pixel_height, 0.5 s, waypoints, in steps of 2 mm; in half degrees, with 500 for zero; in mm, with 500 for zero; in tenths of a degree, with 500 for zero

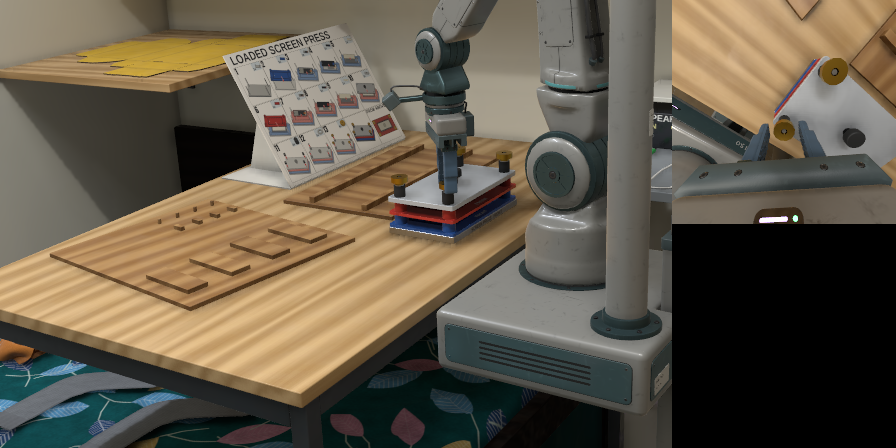R 150 515 1668, 0 100 0, -10 0 99, 41. Base. Camera 1461, -2 33 94, 100 7 0

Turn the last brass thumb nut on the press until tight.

R447181473500500500460 B500500500
